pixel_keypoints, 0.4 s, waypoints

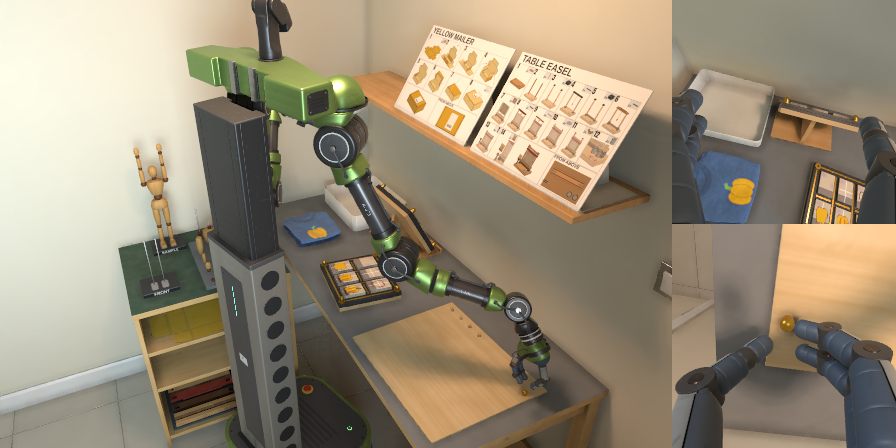R 545 445 1592, 3 86 50, -64 -37 68, 18, tips 0 -18 146, 12 17 147, -12 17 147. L -27 -370 2138, 76 26 60, 52 32 -80, 126, tips 0 75 145, 12 -74 147, -12 -74 147. Base. Camera 1268, -3 -86 -50

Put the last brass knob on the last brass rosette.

R694701514691751515683742511t500501500i500499500m500500500 L467336500502359500483349500 B500500500
